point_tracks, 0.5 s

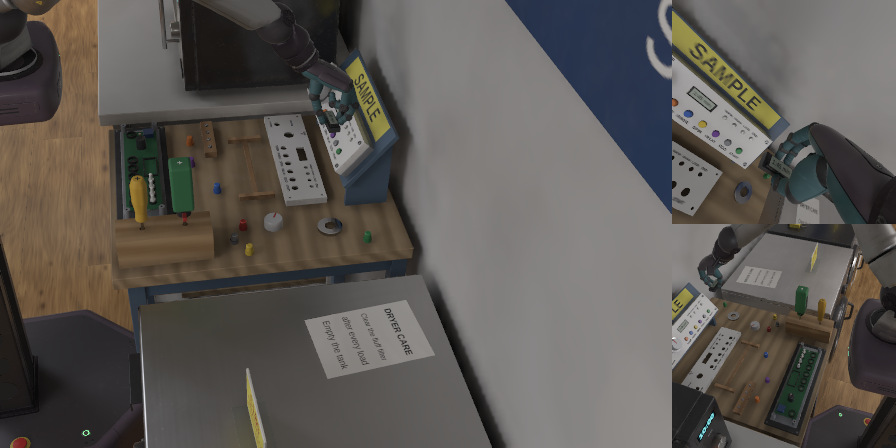R -8 -218 1748, -1 86 51, 98 -9 18, 21, tips 15 28 124, 24 63 125, 6 65 125, -10 41 61, -22 40 55. Base. Camera 1209, 5 -76 -65
0: (331.5, 60.0, 1.686)
1: (321.1, 117.0, 1.744)
2: (340.7, 115.6, 1.751)
3: (0.015, 0.028, 0.124)
4: (0.024, 0.063, 0.125)
5: (0.006, 0.065, 0.125)
6: (-0.010, 0.041, 0.061)
7: (-0.022, 0.040, 0.055)
base: (0.000, 0.000, 0.000)

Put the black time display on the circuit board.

0: (319.4, 87.5, 1.738)
1: (312.9, 141.6, 1.797)
2: (324.9, 140.8, 1.802)
3: (0.016, 0.034, 0.123)
4: (0.023, 0.059, 0.124)
5: (0.006, 0.064, 0.125)
6: (-0.010, 0.041, 0.060)
7: (-0.021, 0.040, 0.055)
